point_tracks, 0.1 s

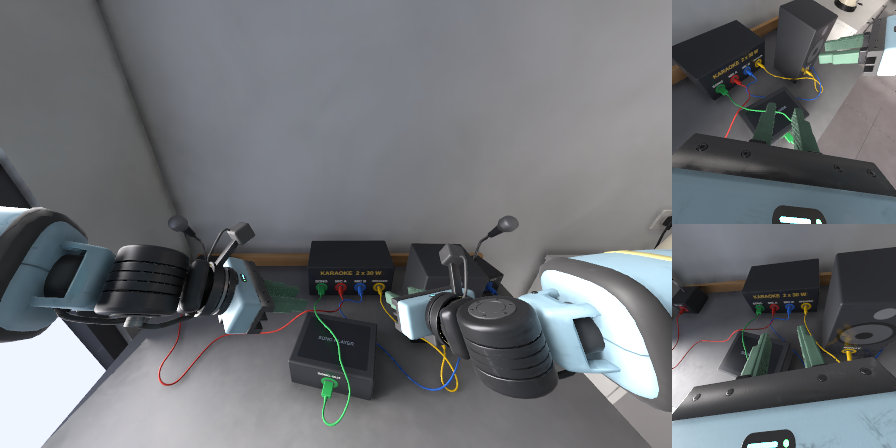R 128 138 431, -20 9 98, 97 -13 21, 38. L -72 130 393, 68 31 67, 53 43 -74, 24. Base. Camera 1364, 0 -88 -48
0: (443.3, 313.7, 0.314)
1: (387.4, 297.5, 0.425)
2: (414.7, 291.6, 0.437)
10: (225.3, 289.6, 0.313)
11: (299.3, 305.9, 0.377)
12: (289.4, 289.1, 0.409)
base: (0.000, 0.000, 0.000)

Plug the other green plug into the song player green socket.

done
